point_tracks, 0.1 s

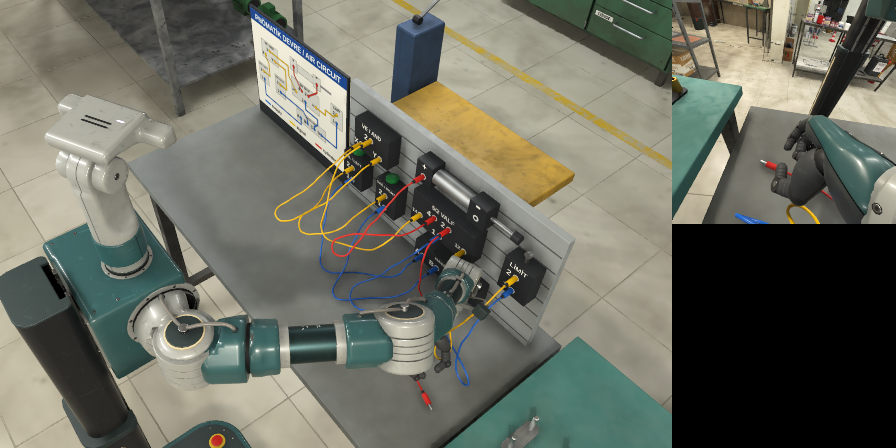R 199 320 1331, 17 91 39, -91 29 -28, 10, tips 17 29 106, 17 65 108, 7 43 74, -10 40 66, -21 39 59. Base. Camera 1277, 0 -67 -74
0: (422.7, 326.9, 1.285)
1: (435.7, 372.3, 1.335)
2: (423.0, 377.5, 1.327)
3: (0.017, 0.029, 0.106)
4: (0.017, 0.065, 0.108)
5: (0.007, 0.043, 0.074)
6: (-0.010, 0.040, 0.066)
7: (-0.021, 0.039, 0.059)
base: (0.000, 0.000, 0.000)

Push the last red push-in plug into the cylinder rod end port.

0: (421.0, 336.9, 1.311)
1: (434.1, 380.9, 1.361)
2: (421.8, 386.3, 1.353)
5: (0.007, 0.044, 0.074)
